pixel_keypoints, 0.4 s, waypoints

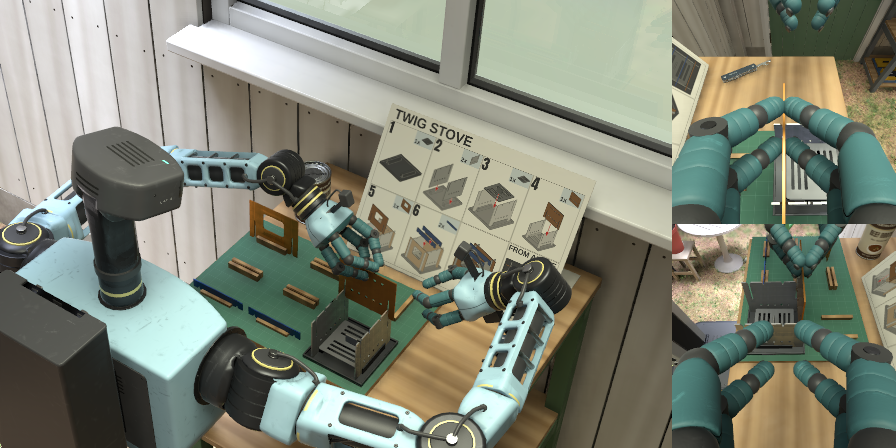R 153 121 1721, -69 13 71, 56 -54 64, 15, tips 19 -15 131, 19 16 131, -19 16 131, -19 -16 131. L 57 73 1803, 68 73 1, -56 54 -63, 0, tips 19 6 130, 19 -7 130, -19 -7 131, -19 7 131. Base. Camera 1415, 2 -76 -65

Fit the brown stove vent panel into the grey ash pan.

R650600500588618501597601499t500499500i500500499m500501500r500500500 L484514515527595515535583516t500498499i500503499m500504498r500496498 B500500500
